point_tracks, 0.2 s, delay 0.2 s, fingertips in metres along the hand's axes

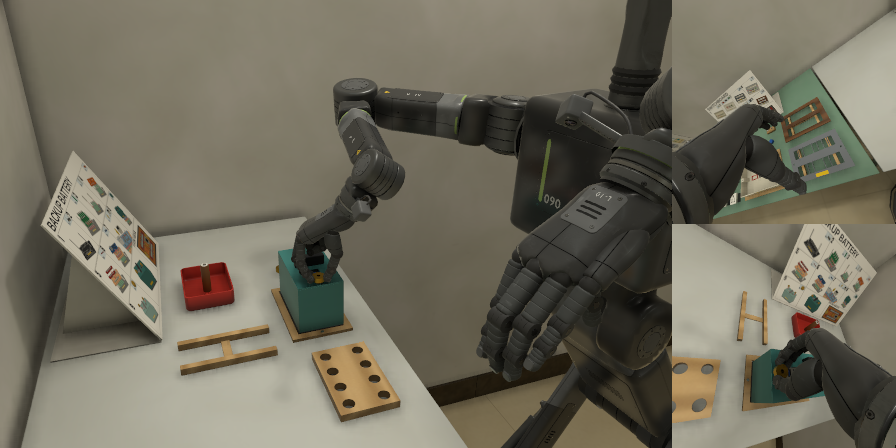R -33 94 1000, 0 91 41, -99 -5 13, 15, tips 15 31 124, 23 59 125, 6 63 125, -10 43 56, -22 41 51. L 184 95 477, 1 91 42, 91 -18 38, 96, tips 15 12 123, 21 -106 124, 4 -106 125, -13 -107 122, -28 -104 102. Base. Camera 627, 0 -91 -42
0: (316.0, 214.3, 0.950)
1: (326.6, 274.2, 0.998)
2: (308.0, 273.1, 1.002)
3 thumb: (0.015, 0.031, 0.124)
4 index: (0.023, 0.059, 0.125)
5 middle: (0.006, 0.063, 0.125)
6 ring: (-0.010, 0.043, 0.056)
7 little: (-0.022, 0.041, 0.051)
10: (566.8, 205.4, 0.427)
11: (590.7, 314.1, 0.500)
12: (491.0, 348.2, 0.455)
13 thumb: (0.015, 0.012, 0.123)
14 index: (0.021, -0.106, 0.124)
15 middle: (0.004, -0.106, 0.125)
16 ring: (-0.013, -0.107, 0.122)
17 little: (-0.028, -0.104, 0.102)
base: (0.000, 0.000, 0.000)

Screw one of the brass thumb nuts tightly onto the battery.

0: (316.6, 214.3, 0.950)
1: (328.5, 274.3, 0.998)
2: (307.3, 272.9, 1.003)
3 thumb: (0.015, 0.028, 0.124)
4 index: (0.024, 0.062, 0.125)
5 middle: (0.006, 0.066, 0.125)
7 little: (-0.021, 0.041, 0.052)
10: (566.6, 205.1, 0.427)
11: (590.6, 313.9, 0.500)
12: (490.9, 347.9, 0.455)
